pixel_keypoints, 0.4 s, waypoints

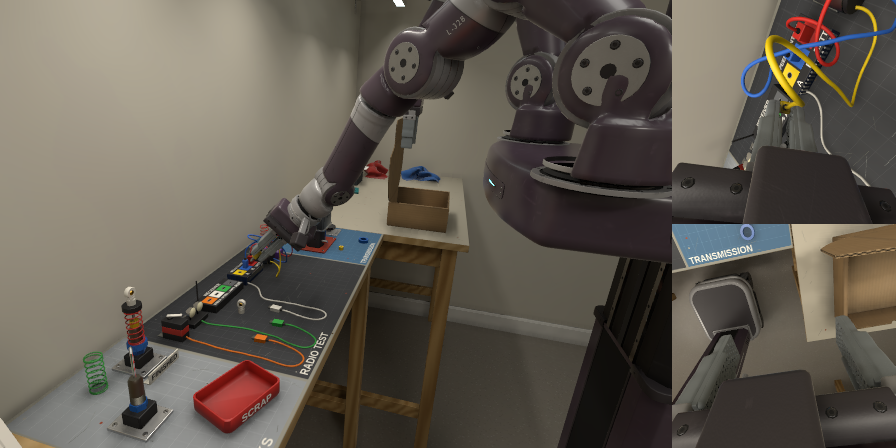R 200 -228 1078, -5 94 33, 27 -31 91, 94. L -159 58 832, -70 59 40, 71 66 25, 10. Base. Camera 1281, 4 -94 -33

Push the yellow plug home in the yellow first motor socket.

R576307500 L447486522418541526410540517 B500500500
